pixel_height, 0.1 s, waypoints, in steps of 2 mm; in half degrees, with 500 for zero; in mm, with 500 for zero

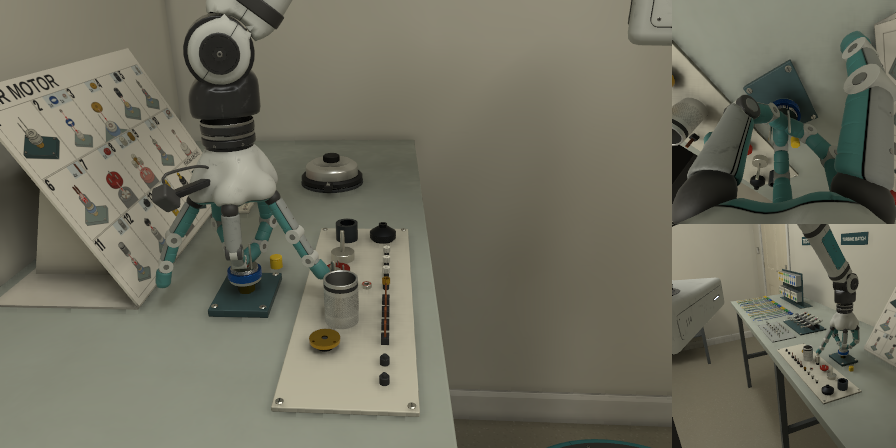R -124 314 627, 1 100 0, -3 0 100, 0, tips 0 -4 132, 90 -29 145, 4 5 133, -7 3 132, -95 -31 143. Camera 1212, -1 39 92, 100 3 0

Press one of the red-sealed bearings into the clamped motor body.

R239236466499499501515t500520478i500500500m486482480r516485481l495498496
